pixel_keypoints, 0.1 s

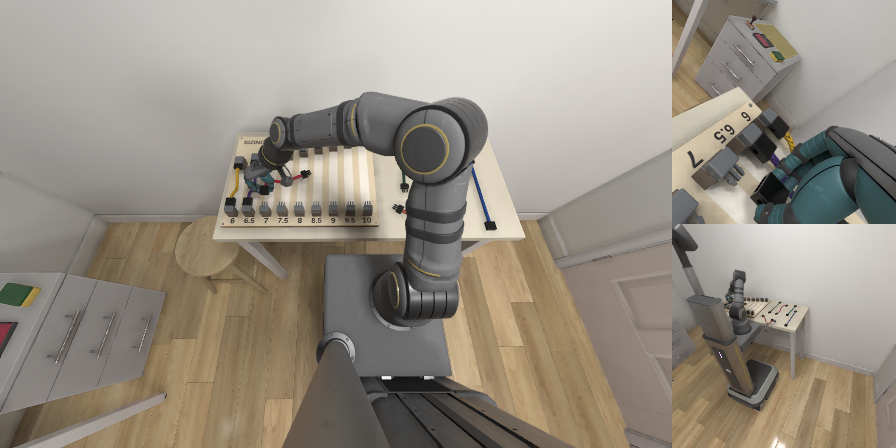R -206 -100 639, 0 41 91, -100 0 0, 21, tips 13 21 105, 18 54 106, 3 54 104. Base. Head 0 66. Camera 1415, 0 -41 -91

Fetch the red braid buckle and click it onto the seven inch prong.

R413416530431455525422455524t500521493i500489497m500492496 B500500500
